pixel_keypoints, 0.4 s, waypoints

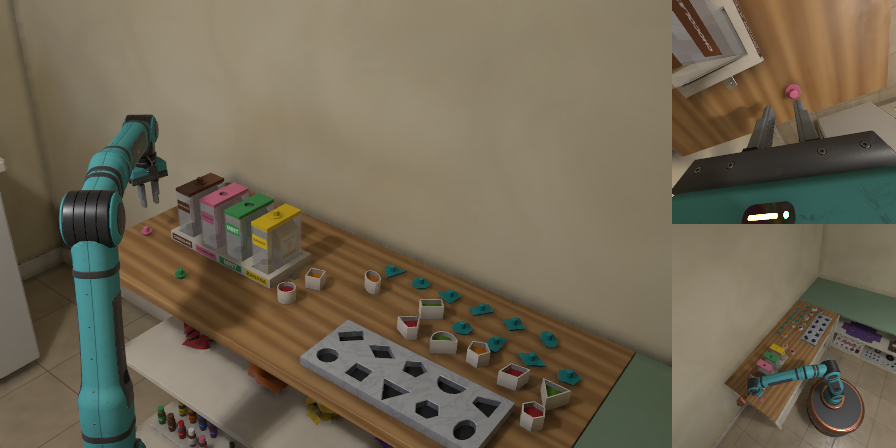R -545 -67 2085, -2 87 50, -75 32 -58, 28. Base. Camera 1103, 2 -87 -50

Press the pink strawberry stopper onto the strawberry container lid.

R304422506316473505301479507 B500500500
